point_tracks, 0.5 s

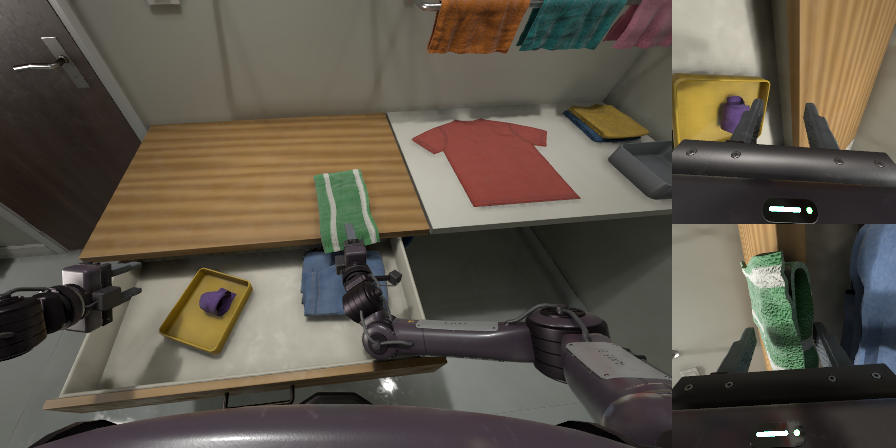R 35 39 729, -9 -58 81, 3 81 58, 64. L -426 115 577, 8 -12 99, 8 -99 -13, 45. Base. Head 0 52. Camera 1384, 0 -61 -79
0: (355.1, 270.3, 0.632)
1: (348.2, 225.1, 0.705)
2: (348.2, 249.8, 0.754)
10: (73.7, 300.6, 0.458)
11: (131.9, 262.6, 0.572)
12: (132.3, 292.7, 0.581)
base: (0.000, 0.000, 0.000)
head: (0.002, 0.907)

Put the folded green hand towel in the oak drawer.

0: (356.4, 275.4, 0.619)
1: (349.4, 228.8, 0.688)
2: (349.0, 249.2, 0.734)
10: (73.6, 300.7, 0.458)
11: (131.8, 262.7, 0.572)
12: (132.3, 292.7, 0.581)
head: (0.002, 0.905)
